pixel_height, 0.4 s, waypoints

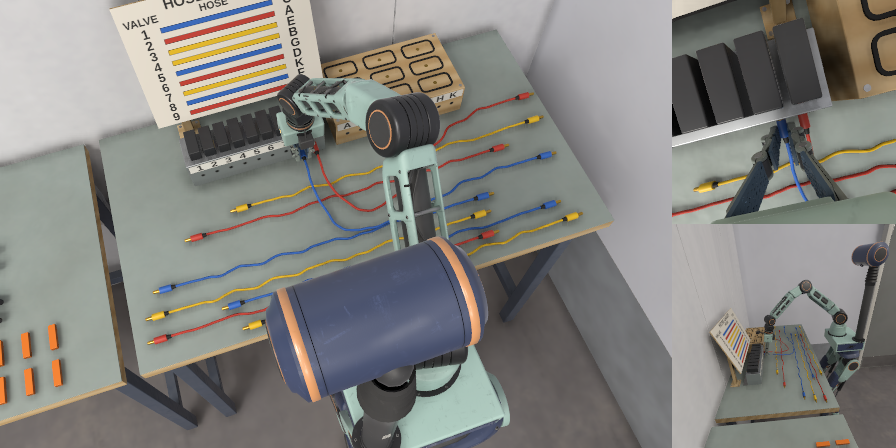R -124 1240 836, -6 98 17, 95 0 31, 14. Base. Camera 1295, -3 89 45, 100 3 0

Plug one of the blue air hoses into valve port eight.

R300148056501500501486 B500500500
